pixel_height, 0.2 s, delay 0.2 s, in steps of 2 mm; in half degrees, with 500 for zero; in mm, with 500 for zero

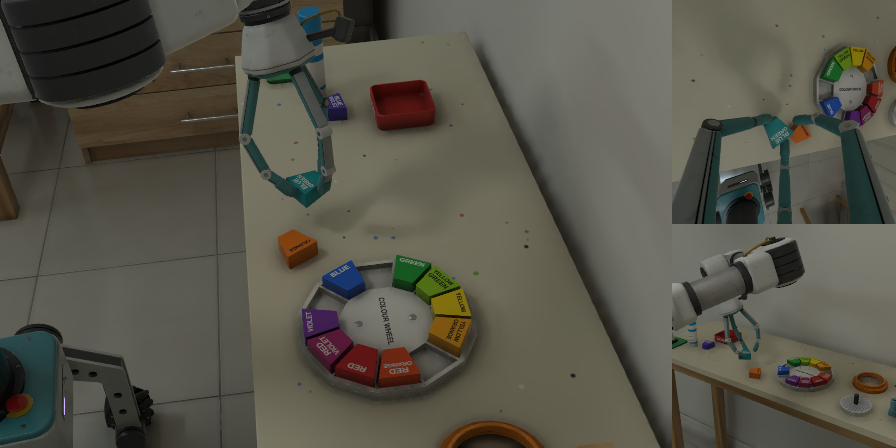R -66 663 846, 19 94 -29, -43 -18 -88, 38, tips 0 -27 200, 19 11 198, -22 14 199. Camera 1513, -4 65 76, 100 6 0

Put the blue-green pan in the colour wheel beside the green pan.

R333206426499604508485t500503499i500500500m503496499
